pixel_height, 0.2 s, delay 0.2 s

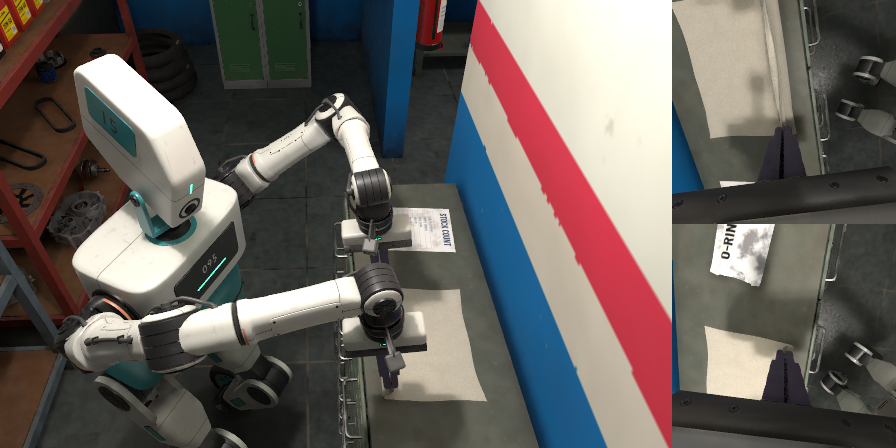R 97 860 485, 14 99 0, -99 14 -2, 2. L 96 861 714, 14 99 1, -99 14 -1, 2. Base. Camera 914, 0 70 72, 100 0 0

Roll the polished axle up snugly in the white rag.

R406385031500500482498 L397286030500500482498
